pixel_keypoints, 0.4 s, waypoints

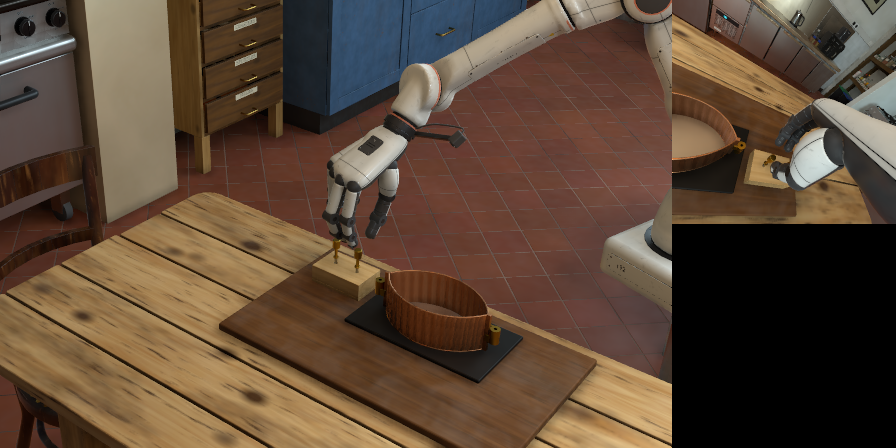R 45 15 1796, -10 88 46, -80 20 -56, 30, tips 22 41 176, 34 92 178, 9 92 178, -14 57 94, -30 55 84. Base. Camera 1055, 3 -86 -50

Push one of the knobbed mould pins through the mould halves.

R529439506531522505514529508t500504500i500494500m500495500r500500500l500500500
